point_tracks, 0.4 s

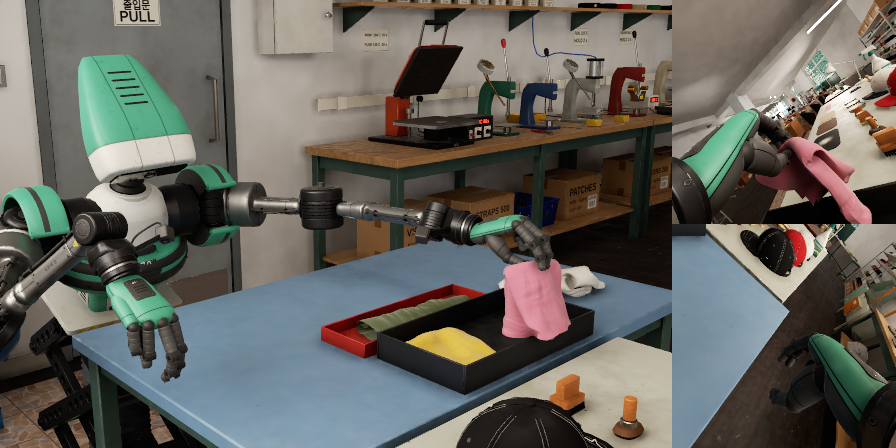R -262 209 1146, 1 97 24, 74 15 -66, 43, tips 15 18 124, 24 76 125, 6 76 125, -10 41 66, -22 39 60. L 351 75 1348, 60 74 -30, -52 65 56, 1, tips 14 -42 122, 23 -57 124, 6 -57 124, -10 -43 56, -22 -41 51. Base. Camera 555, -1 -97 -23
0: (152.1, 287.1, 1.117)
1: (145.3, 358.4, 1.166)
2: (170.3, 370.2, 1.125)
3: (0.015, 0.018, 0.124)
4: (0.024, 0.076, 0.125)
5: (0.006, 0.076, 0.125)
6: (-0.010, 0.041, 0.066)
7: (-0.022, 0.039, 0.060)
10: (491.4, 215.0, 1.384)
11: (532.7, 269.7, 1.354)
12: (540.7, 262.4, 1.342)
13: (0.014, -0.042, 0.122)
14: (0.023, -0.057, 0.124)
15: (0.006, -0.057, 0.124)
16: (-0.010, -0.043, 0.056)
17: (-0.022, -0.041, 0.051)
base: (0.000, 0.000, 0.000)

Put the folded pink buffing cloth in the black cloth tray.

0: (151.9, 286.9, 1.117)
1: (145.1, 358.2, 1.166)
2: (170.2, 370.0, 1.125)
7: (-0.021, 0.040, 0.059)
10: (490.3, 223.0, 1.386)
11: (532.2, 277.4, 1.357)
12: (540.0, 270.4, 1.346)
13: (0.017, -0.050, 0.119)
14: (0.022, -0.052, 0.123)
15: (0.006, -0.054, 0.122)
16: (-0.011, -0.043, 0.057)
